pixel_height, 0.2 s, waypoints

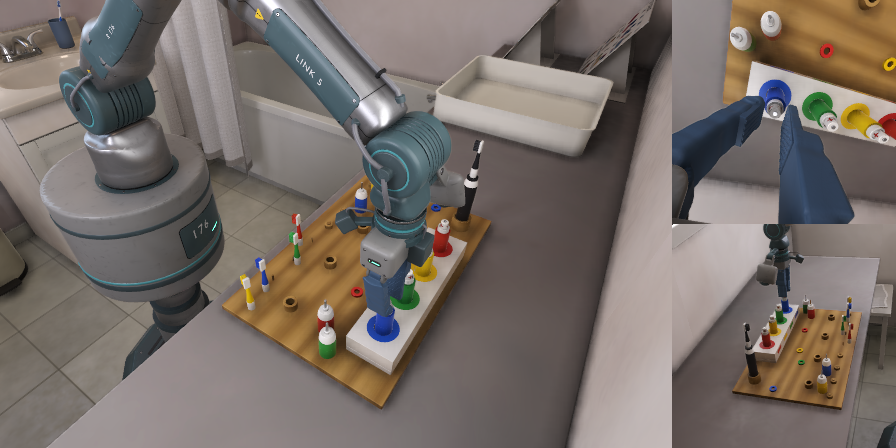R 84 481 401, 2 100 5, 57 -5 82, 23. Camera 616, 0 65 76, 100 0 0

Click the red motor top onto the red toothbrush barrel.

R377277155499511501516
